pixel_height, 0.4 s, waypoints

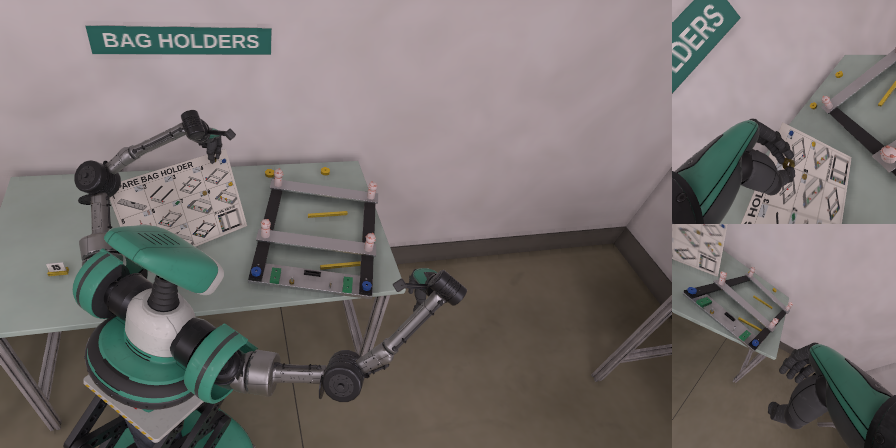R 326 1045 764, 0 100 1, -2 -1 100, 45, tips 15 17 124, 21 76 125, 4 76 125, -13 77 122, -28 79 109. L -277 1050 1275, 0 100 0, -14 0 -99, 9, tips 15 -34 124, 23 -57 125, 6 -58 125, -10 -43 56, -22 -42 51. Base. Camera 1401, 8 72 69, 99 -11 0

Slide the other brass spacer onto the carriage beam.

R414298355 L251192278500535500491t501491497i499504499m500506497r500500500l501501501
